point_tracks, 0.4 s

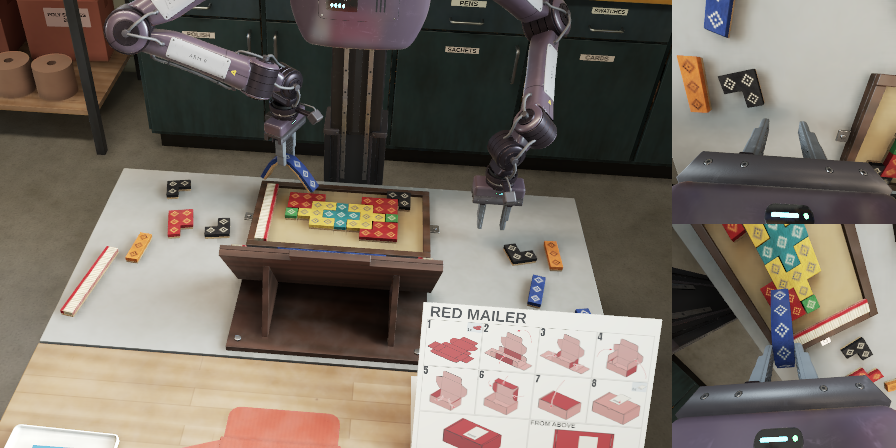R -120 -163 1849, -2 76 65, -48 56 -67, 29. L 362 -2 1788, -3 76 65, -100 -6 3, 42. Base. Camera 1204, 2 -76 -65
0: (283.8, 112.9, 1.771)
1: (290.4, 150.3, 1.865)
2: (279.8, 160.5, 1.833)
10: (498.8, 181.3, 1.710)
11: (477.0, 221.3, 1.789)
12: (503.5, 222.9, 1.787)
base: (0.000, 0.000, 0.000)

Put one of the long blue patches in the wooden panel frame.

0: (306.1, 112.5, 1.774)
1: (309.8, 150.2, 1.867)
2: (303.0, 159.9, 1.836)
10: (523.3, 185.7, 1.699)
11: (500.5, 225.9, 1.778)
12: (527.2, 227.4, 1.776)
